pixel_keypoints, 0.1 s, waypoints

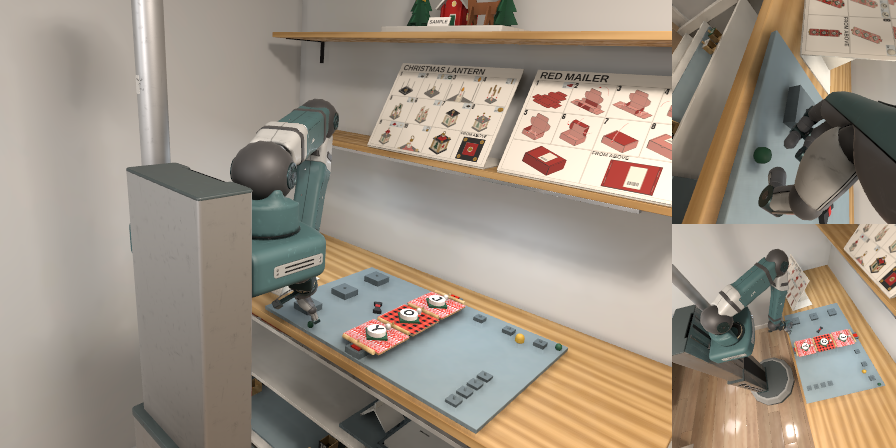R -59 259 1371, 38 85 36, -31 -25 92, 15, tips 17 26 106, 17 68 108, 7 44 74. Base. Camera 1582, 5 -95 -30

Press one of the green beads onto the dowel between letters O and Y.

R459598505478654508475647502t500500500i500500500m500500500 B500500500
